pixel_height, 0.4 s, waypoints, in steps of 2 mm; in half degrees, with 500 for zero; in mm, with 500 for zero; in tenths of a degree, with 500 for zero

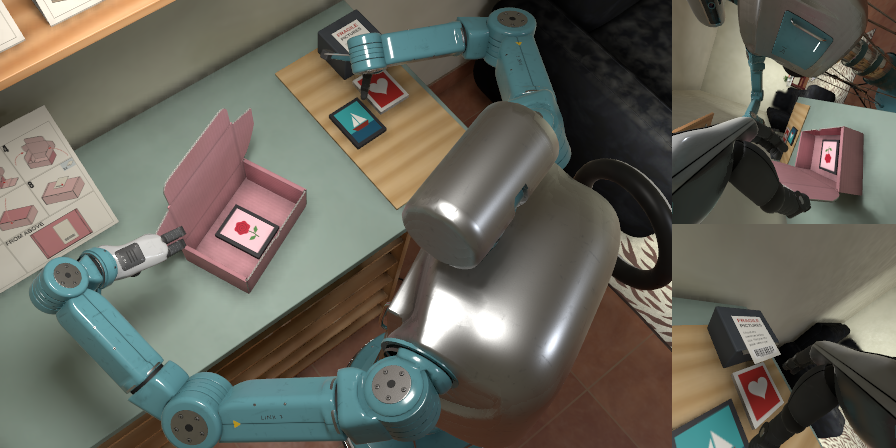R 120 1250 957, 0 100 0, 45 0 89, 96, tips 15 -12 123, 21 102 126, 4 106 125. L -284 1128 476, 0 88 47, -89 22 -41, 64, tips 15 -7 124, 21 -86 126, 4 -86 125. Base. Camera 2191, 2 90 43, 100 -3 0

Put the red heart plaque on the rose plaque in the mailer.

R389062471500550500500t500500500i500503499m500500501 L157250532500500500501t500500500m500500500 B500500500
